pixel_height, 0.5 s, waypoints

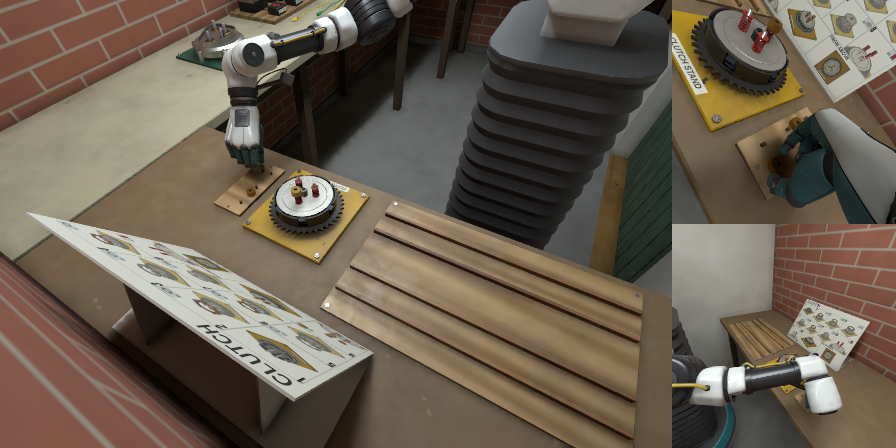R -218 537 653, 0 100 0, -3 0 -100, 16, tips 15 25 124, 15 68 125, 6 43 74, -10 40 66, -22 39 60. Base. Camera 558, -4 76 65, 100 6 0

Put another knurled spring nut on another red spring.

R259164019500500500495t500504500i500496500m500500500r500500500l501500500 B500500499
